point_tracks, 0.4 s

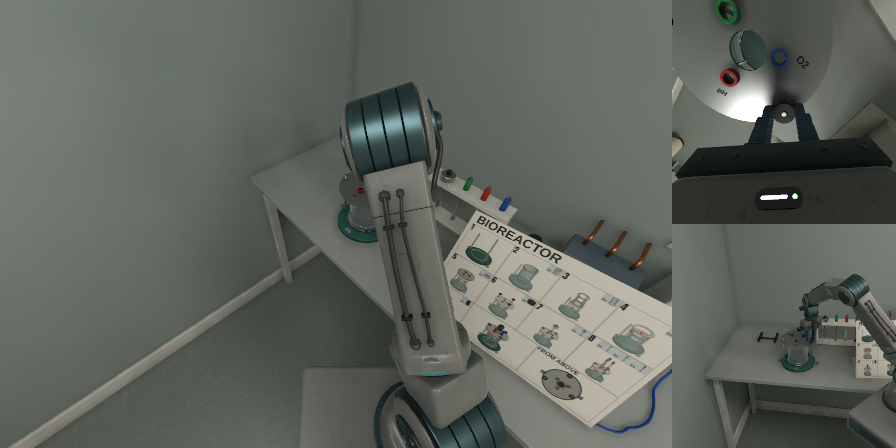R 133 -74 809, 0 67 75, 100 5 -4, 28. Base. Camera 734, 0 -67 -74
0: (386.1, 163.7, 0.720)
1: (372.2, 197.3, 0.810)
2: (388.7, 198.0, 0.808)
base: (0.000, 0.000, 0.000)

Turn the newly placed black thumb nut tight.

0: (387.0, 162.7, 0.718)
1: (370.7, 196.4, 0.808)
2: (391.8, 197.4, 0.806)
